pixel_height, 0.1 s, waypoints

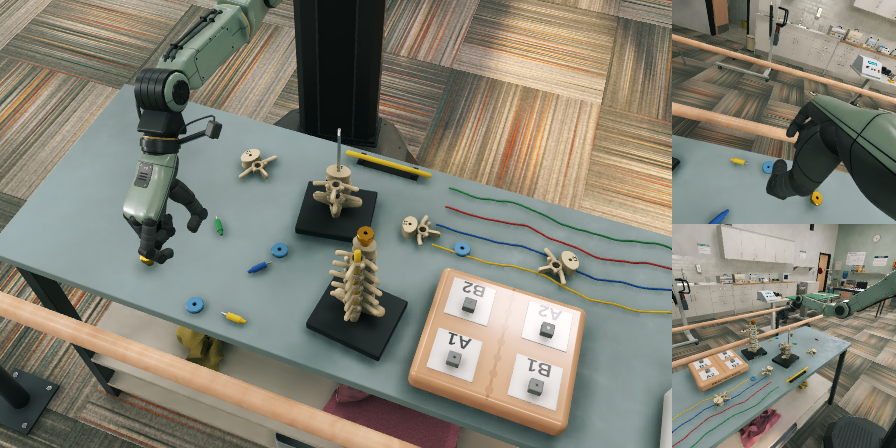R -260 936 641, 29 94 -20, -52 -2 -85, 28, tips 22 24 128, 22 89 130, 8 53 89, -14 49 80. Base. Camera 1097, 0 81 59, 100 -1 0

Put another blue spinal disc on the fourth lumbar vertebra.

R168249164500507502499t500500500i500500500m500500500r500500500
